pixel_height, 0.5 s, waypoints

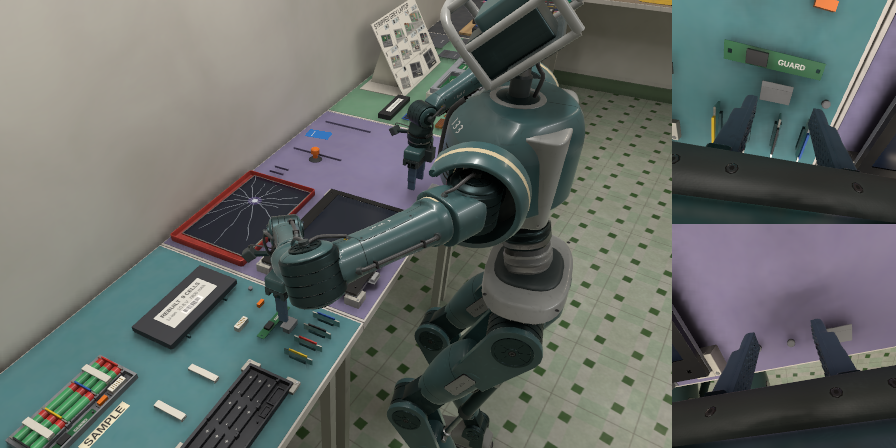R 224 875 1375, 0 100 0, 47 0 88, 54. L -103 880 875, 0 100 1, 47 -1 88, 54. Base. Camera 937, 0 60 80, 100 1 0

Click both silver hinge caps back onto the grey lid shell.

R436175056500500499500 L289309055499500500500
